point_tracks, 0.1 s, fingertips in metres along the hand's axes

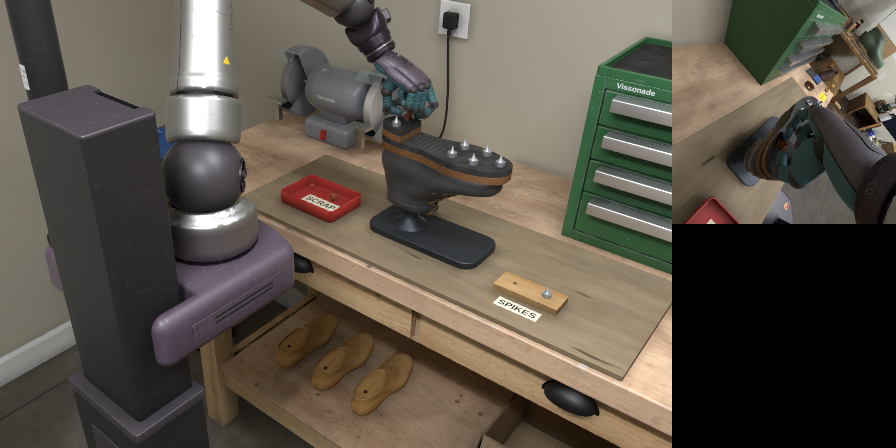R 139 -202 1286, -2 86 51, 93 20 -31, 12, tips 17 28 106, 19 65 108, 7 44 64, -10 42 57, -22 41 51. Base. Camera 727, 1 -86 -51
0: (411.3, 57.9, 1.225)
1: (398.7, 117.7, 1.291)
2: (414.6, 120.3, 1.281)
3 thumb: (0.017, 0.028, 0.106)
4 index: (0.019, 0.065, 0.108)
5 middle: (0.007, 0.044, 0.064)
6 ring: (-0.010, 0.042, 0.057)
7 little: (-0.022, 0.041, 0.051)
base: (0.000, 0.000, 0.000)

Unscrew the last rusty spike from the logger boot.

0: (409.1, 57.6, 1.226)
1: (400.0, 115.6, 1.300)
2: (410.2, 121.6, 1.274)
3 thumb: (0.017, 0.026, 0.106)
4 index: (0.018, 0.068, 0.108)
5 middle: (0.007, 0.045, 0.070)
6 ring: (-0.010, 0.041, 0.064)
7 little: (-0.021, 0.039, 0.057)
